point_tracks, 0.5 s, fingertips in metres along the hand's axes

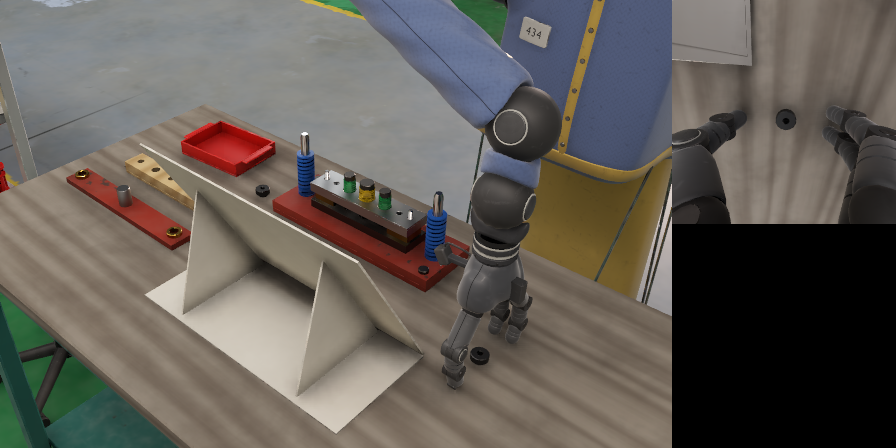R 207 183 1087, 0 82 58, 67 -43 61, 104, tips 0 -61 177, 15 65 177, -15 65 177. Camera 1651, -1 -82 -58
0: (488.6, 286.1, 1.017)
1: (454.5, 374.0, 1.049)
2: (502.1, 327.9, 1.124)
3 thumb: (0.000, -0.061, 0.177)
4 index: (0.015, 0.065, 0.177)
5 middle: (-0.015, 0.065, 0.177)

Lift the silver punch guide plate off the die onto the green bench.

0: (481.1, 222.6, 0.991)
1: (450.5, 311.0, 1.029)
2: (492.2, 274.3, 1.092)
3 thumb: (0.000, -0.061, 0.176)
4 index: (0.015, 0.060, 0.178)
5 middle: (-0.015, 0.060, 0.178)
